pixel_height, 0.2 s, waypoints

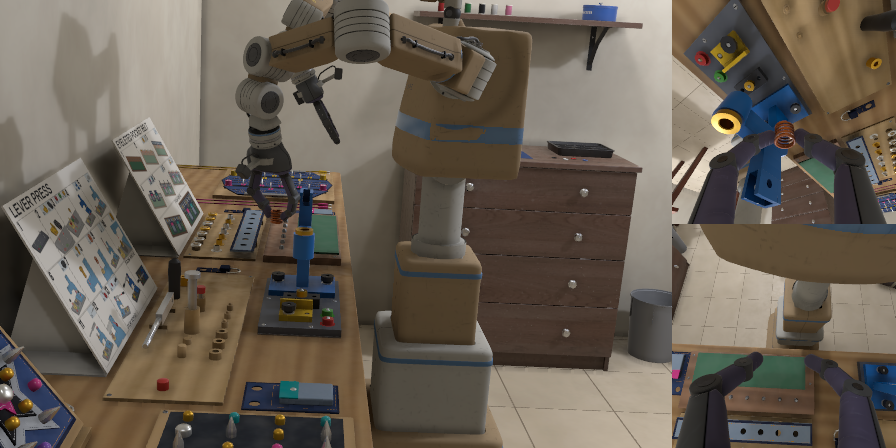R 13 282 1975, 51 86 3, 3 1 -100, 47, tips 0 -33 146, 0 32 146. L -93 381 1587, 15 95 27, -86 -1 51, 18, tips 0 19 145, 0 -16 145. Base. Camera 562, 1 24 97, 100 -5 0

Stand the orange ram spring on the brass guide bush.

R334135280500500500501t500500500i500500500 L295205203502520497486t500486494i500520491 B500500500
